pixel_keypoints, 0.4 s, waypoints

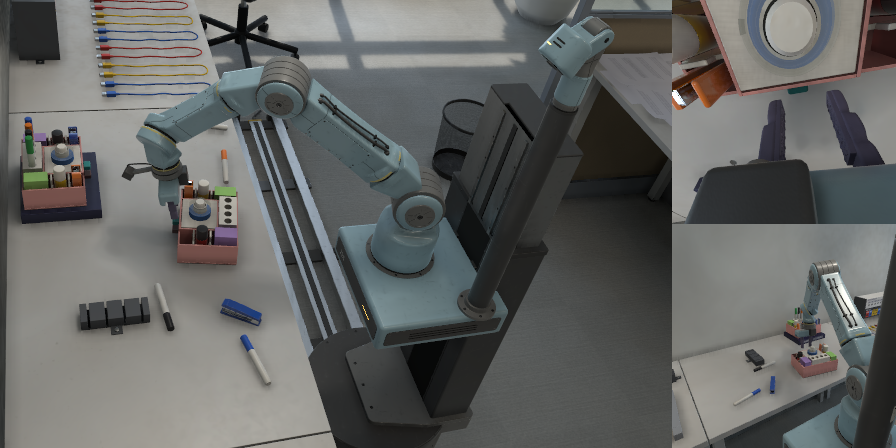R -379 -50 1780, 2 74 67, 15 66 -74, 36. Base. Camera 1313, 16 -72 -67

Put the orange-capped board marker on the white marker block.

R338371506339436492349449491 B500500500
